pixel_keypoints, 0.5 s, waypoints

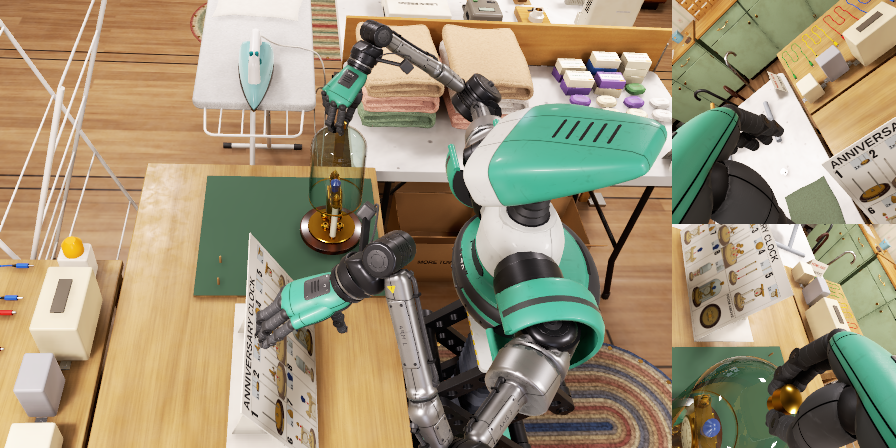R 14 -227 1524, -13 68 73, -60 53 -60, 10, tips 15 35 123, 24 60 125, 6 60 125, -11 43 56, -22 42 51. L -49 157 1002, -8 67 73, 100 2 8, 96, tips 15 12 123, 21 -106 124, 4 -106 125, -13 -107 122, -28 -104 102. Base. Camera 1336, 7 -68 -73

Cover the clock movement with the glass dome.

R511315522507373519501379523t503521491i497487495m499490495r500500500l501499500 L471580500 B500500500
